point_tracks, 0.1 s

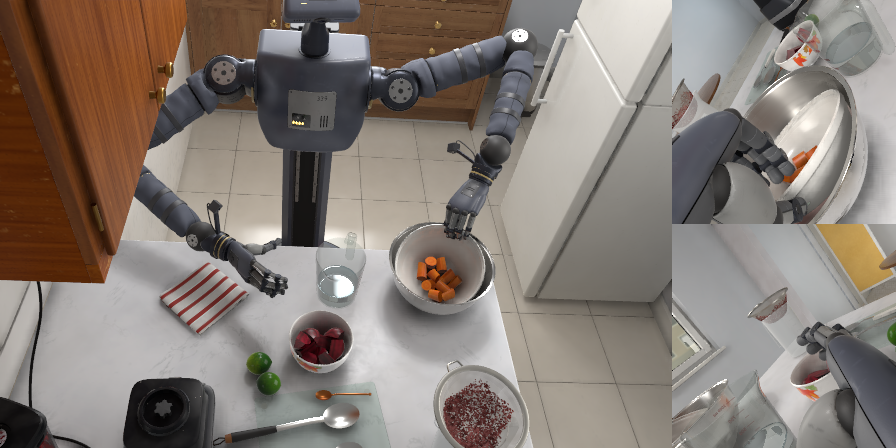R -120 87 1418, 97 6 23, 16 55 -82, 96, tips 15 -33 110, 21 127 110, 4 127 112, -13 127 108, -29 120 89. L 293 16 1509, -9 83 56, 62 -39 68, 21, tips 15 -26 125, 17 -62 126, 4 -61 124, -12 -60 121, -28 -64 109. Camera 1235, 8 -68 -73
0: (232.8, 257.7, 1.390)
1: (281.9, 245.7, 1.466)
2: (286.6, 275.4, 1.371)
3: (0.015, -0.033, 0.110)
4: (0.021, 0.127, 0.110)
5: (0.004, 0.127, 0.112)
6: (-0.013, 0.127, 0.108)
7: (-0.029, 0.120, 0.089)
10: (461.9, 188.2, 1.442)
11: (455.9, 226.1, 1.522)
12: (447.9, 232.6, 1.495)
13: (0.015, -0.026, 0.125)
14: (0.017, -0.062, 0.126)
15: (0.004, -0.061, 0.124)
16: (-0.012, -0.060, 0.121)
17: (-0.028, -0.064, 0.109)

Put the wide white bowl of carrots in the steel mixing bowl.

0: (232.7, 257.7, 1.390)
1: (281.9, 245.7, 1.466)
2: (286.6, 275.4, 1.371)
6: (-0.013, 0.126, 0.108)
7: (-0.030, 0.122, 0.087)
10: (463.4, 184.0, 1.432)
11: (457.1, 222.5, 1.512)
12: (449.3, 228.7, 1.485)
13: (0.015, -0.029, 0.124)
14: (0.020, -0.063, 0.125)
15: (0.004, -0.063, 0.125)
16: (-0.012, -0.063, 0.122)
